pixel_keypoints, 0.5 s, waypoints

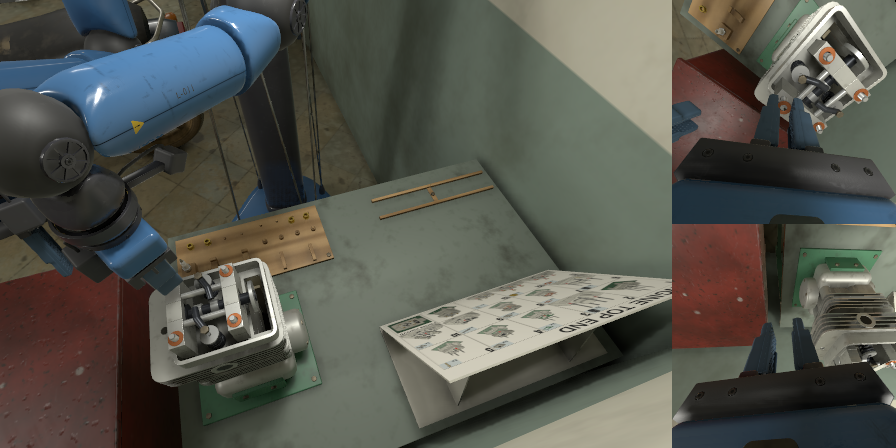R -370 51 488, 21 80 57, 85 -43 29, 23. L -219 66 430, 0 54 84, 76 55 -35, 16. Base. Camera 714, 1 -54 -84

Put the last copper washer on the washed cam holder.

R179445500 L285511542337590539327576525 B500500500
